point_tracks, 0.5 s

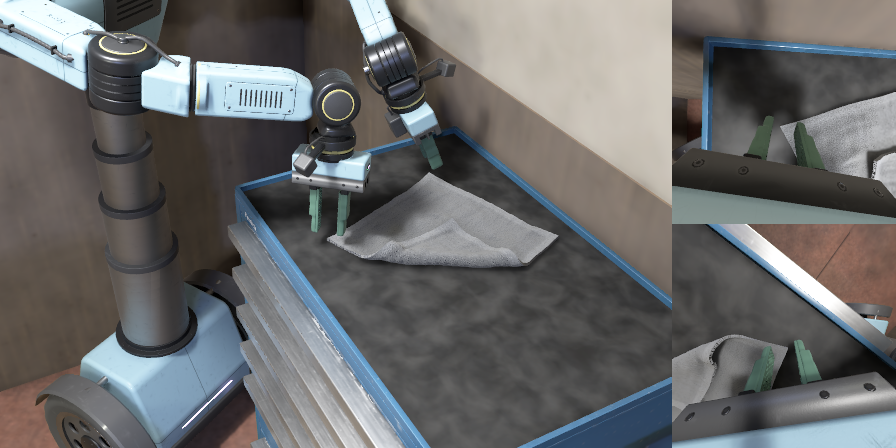R -11 1 1265, -4 89 46, -97 -15 20, 30. L 167 -120 1417, 38 68 63, 27 57 -78, 30. Camera 797, 0 -80 -60
0: (331.1, 152.7, 1.210)
1: (343.4, 226.2, 1.260)
2: (312.6, 221.4, 1.270)
10: (407.9, 101.4, 1.341)
11: (435.4, 161.5, 1.397)
12: (425.0, 147.2, 1.436)

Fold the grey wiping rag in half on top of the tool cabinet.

0: (330.4, 156.9, 1.215)
1: (343.3, 230.0, 1.265)
2: (312.7, 225.2, 1.275)
10: (407.1, 106.6, 1.344)
11: (434.7, 166.2, 1.400)
12: (424.4, 151.6, 1.439)
